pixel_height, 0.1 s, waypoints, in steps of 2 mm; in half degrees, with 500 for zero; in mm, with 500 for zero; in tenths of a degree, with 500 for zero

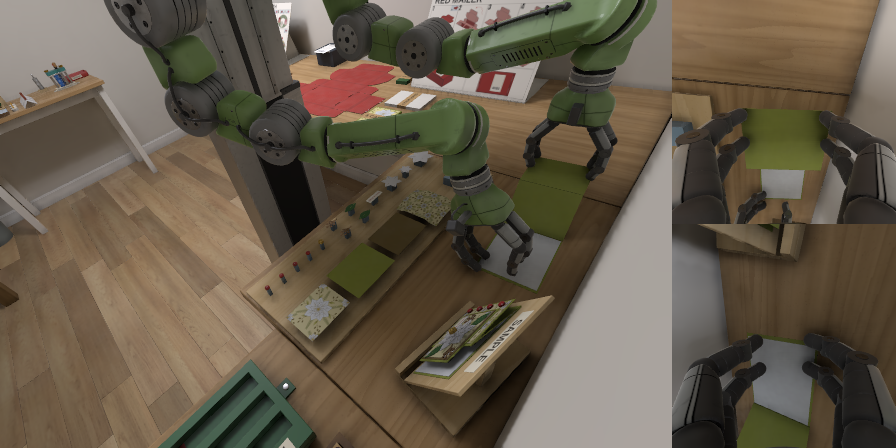R 203 484 378, 27 91 -31, -71 41 57, 44, tips 18 -30 146, 18 30 146, -18 29 146, -18 -30 146. L 379 421 554, 0 100 0, 76 0 -65, 80, tips 18 46 147, 18 -49 147, -18 -49 147, -18 53 147. Base. Camera 1312, -12 67 73, 98 18 0

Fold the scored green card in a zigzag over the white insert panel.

R495261411501500501501t500499500i500500500m500511502r500500500 L561161448500500500486t500500500i500505500m500506500r500491501 B500499500
